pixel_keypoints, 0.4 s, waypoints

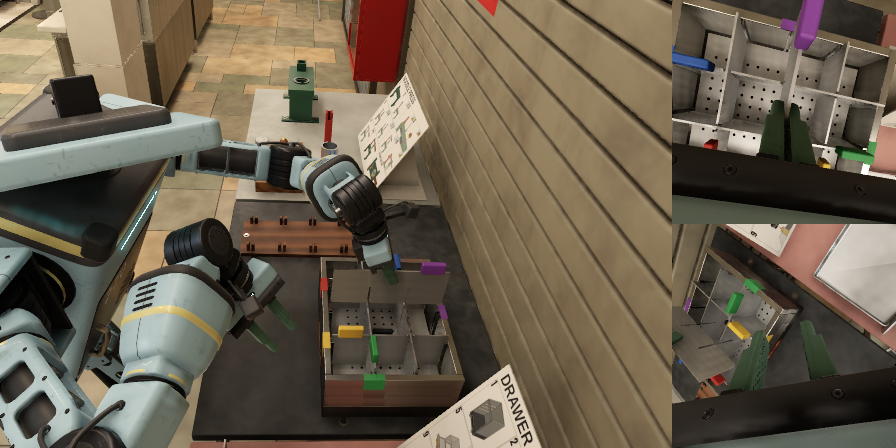R -90 176 824, 47 69 55, -60 71 -37, 33. L 113 107 1043, 36 72 59, 5 61 -79, 3. Base. Camera 938, 7 -79 -61

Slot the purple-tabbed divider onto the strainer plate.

R400593500 L536525513554592514554583509 B500500500
